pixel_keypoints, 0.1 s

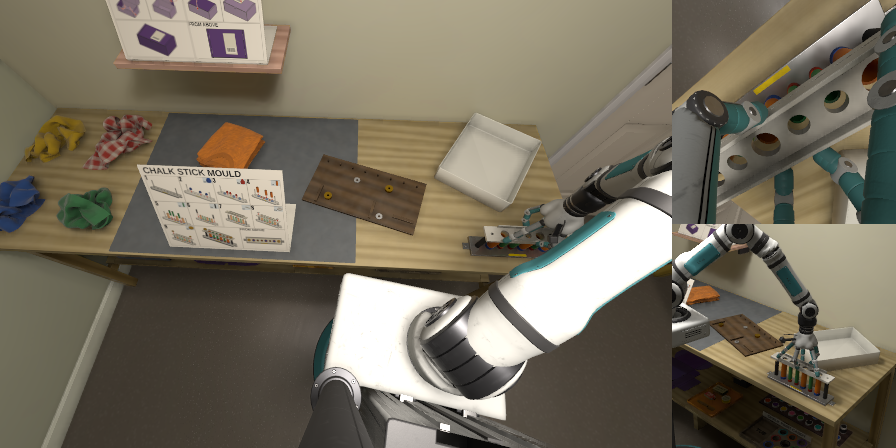R 620 27 842, 0 46 89, 6 -89 46, 53, tips 0 -35 147, 103 -34 138, 20 28 146, -20 28 147, -99 -34 140. Base. Head 12 64. Camera 895, 0 -44 -90

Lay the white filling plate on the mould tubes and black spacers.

R726484503701525507695500499t500523490i497502503m493483493r505479492l505504503 E500500
